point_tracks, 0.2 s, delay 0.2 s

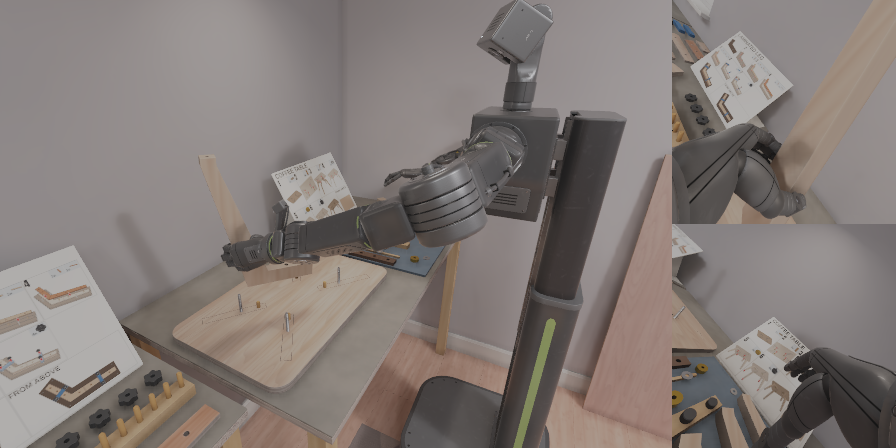R 229 -123 1344, -50 75 43, -84 -54 -4, 81, tips 13 -10 103, 18 89 104, 3 90 105, -11 90 102, -24 88 86. L -212 43 811, -34 -12 93, 89 -37 27, 43, tips 12 -11 104, 16 -66 105, 3 -67 105, -11 -68 102, -23 -62 92. Base. Camera 605, -1 -92 -39
0: (415.2, 163.6, 1.292)
1: (407.4, 197.2, 1.346)
2: (384.9, 182.7, 1.342)
3: (0.013, -0.010, 0.103)
4: (0.018, 0.089, 0.104)
5: (0.003, 0.090, 0.105)
6: (-0.011, 0.090, 0.102)
7: (-0.024, 0.088, 0.086)
10: (246.9, 252.1, 0.699)
11: (254.3, 236.6, 0.820)
12: (227.7, 247.3, 0.802)
13: (0.012, -0.011, 0.104)
14: (0.016, -0.066, 0.105)
15: (0.003, -0.067, 0.105)
16: (-0.011, -0.068, 0.102)
17: (-0.023, -0.062, 0.092)
base: (0.000, 0.000, 0.000)

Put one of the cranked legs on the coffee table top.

0: (415.0, 163.7, 1.291)
1: (407.1, 197.3, 1.345)
2: (384.6, 182.8, 1.341)
10: (212.2, 264.7, 0.696)
11: (221.8, 242.6, 0.812)
12: (200.5, 249.4, 0.800)
13: (0.017, -0.042, 0.095)
14: (0.017, -0.051, 0.103)
15: (0.004, -0.056, 0.102)
16: (-0.010, -0.062, 0.102)
